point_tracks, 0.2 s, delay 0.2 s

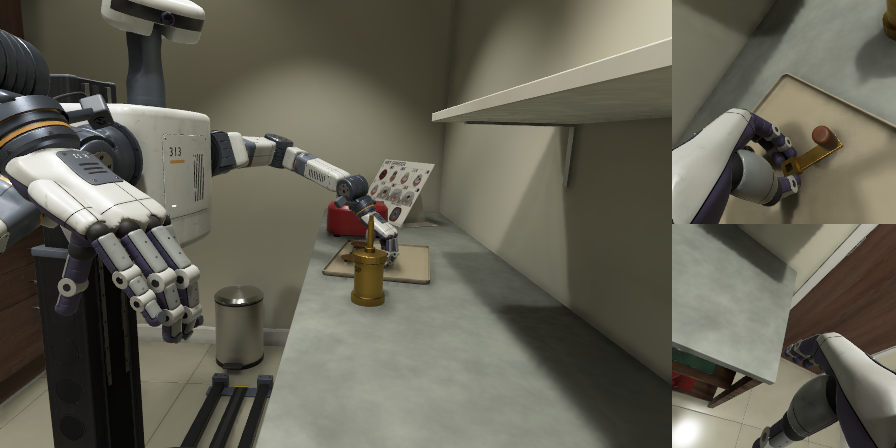R -179 73 366, -3 98 19, 98 7 -19, 96, tips 15 -12 123, 21 106 124, 4 106 125, -13 107 122, -28 104 102. L 122 106 1191, -3 98 19, -86 -13 50, 17, tips 15 -30 125, 24 -62 126, 6 -62 126, -10 -40 66, -21 -39 60. Base. Camera 1147, 3 -98 -19
0: (116.4, 167.5, 0.343)
1: (67.3, 301.6, 0.377)
2: (187.7, 315.6, 0.355)
3: (0.015, -0.012, 0.123)
4: (0.021, 0.106, 0.124)
5: (0.004, 0.106, 0.125)
6: (-0.013, 0.107, 0.122)
7: (-0.028, 0.104, 0.102)
10: (381.2, 218.6, 1.168)
11: (372.8, 259.8, 1.201)
12: (384.9, 262.1, 1.182)
13: (0.015, -0.030, 0.125)
14: (0.024, -0.062, 0.126)
15: (0.006, -0.062, 0.126)
16: (-0.010, -0.040, 0.066)
17: (-0.021, -0.039, 0.060)
base: (0.000, 0.000, 0.000)

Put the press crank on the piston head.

10: (381.1, 218.7, 1.168)
11: (375.5, 260.4, 1.196)
12: (382.0, 261.6, 1.186)
13: (0.017, -0.055, 0.116)
14: (0.022, -0.051, 0.122)
15: (0.006, -0.052, 0.120)
16: (-0.010, -0.040, 0.063)
17: (-0.020, -0.039, 0.057)
